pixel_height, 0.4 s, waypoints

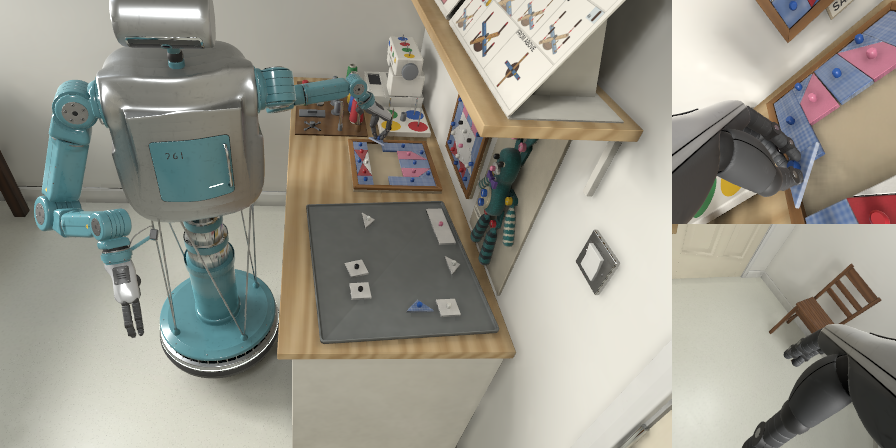R -420 940 694, 0 100 0, 30 0 -95, 96, tips 15 -12 123, 21 106 124, 4 106 125. L 219 924 1530, 0 100 -1, -98 0 -19, 6, tips 15 -35 125, 25 -56 125, 6 -56 125. Base. Camera 986, 4 67 74, 100 -6 0

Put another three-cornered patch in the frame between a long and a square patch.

R137311047 L377136055501499500494t501493498i499504499m501502499 B500500500
